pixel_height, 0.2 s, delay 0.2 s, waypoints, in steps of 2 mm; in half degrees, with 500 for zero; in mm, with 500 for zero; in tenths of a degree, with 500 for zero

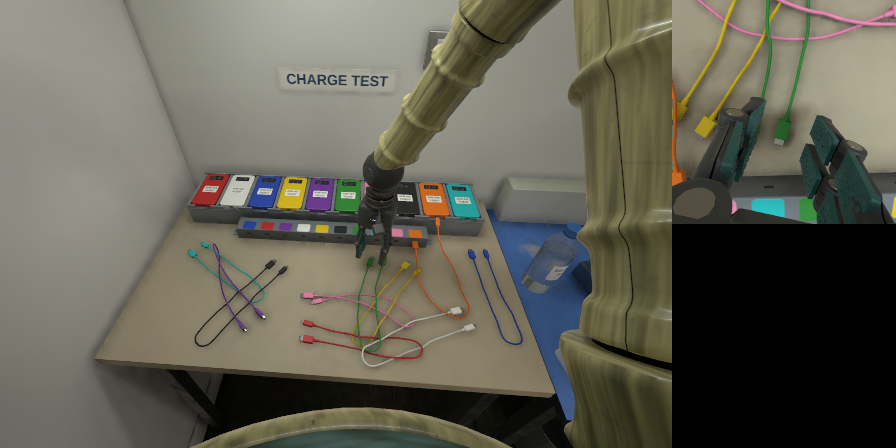R 92 631 542, -3 99 -11, -93 1 37, 46. Base. Camera 1495, 0 70 71, 100 0 0

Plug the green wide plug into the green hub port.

R369260414500501500479 B500500500
